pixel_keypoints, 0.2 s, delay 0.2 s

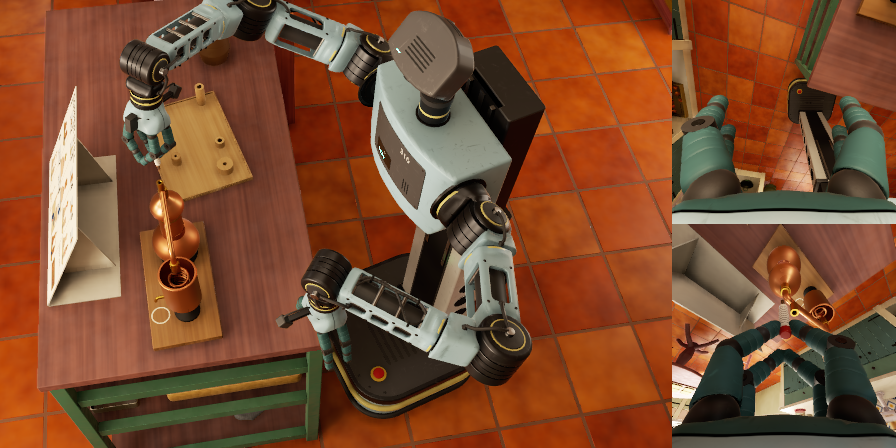R -374 -140 1557, -14 67 73, 84 47 -27, 4, tips 18 -9 130, 19 11 131, -19 4 130, -19 -5 130. L -24 201 1471, -4 53 85, -43 -78 46, 112, tips 19 66 131, 19 -66 131, -19 -66 131, -19 66 131. Base. Camera 2445, 4 -53 -85

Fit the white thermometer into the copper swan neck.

R312338486310404486317411487t500530480i500457464m500462465r500538466 L488615500472614500501702500 B500500500
